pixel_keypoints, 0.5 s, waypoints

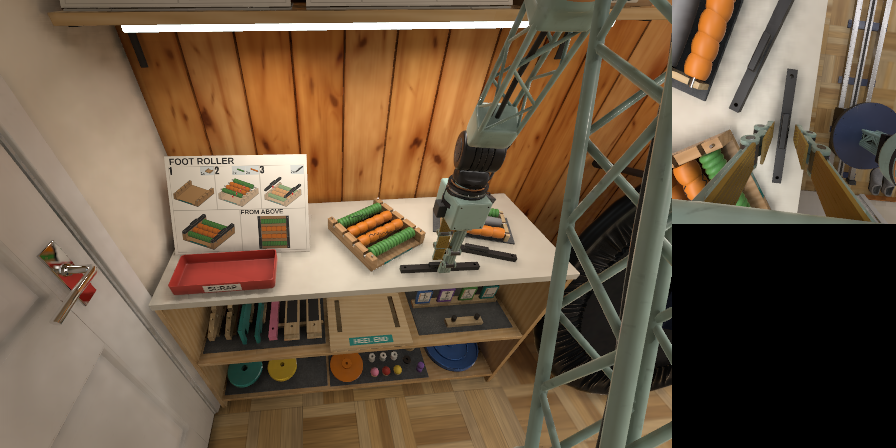R 309 103 844, 0 77 64, 6 64 -77, 40. Base. Head -5 40. Camera 665, 0 -77 -64

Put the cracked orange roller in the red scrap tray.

R605464492591504493600525493 E499500
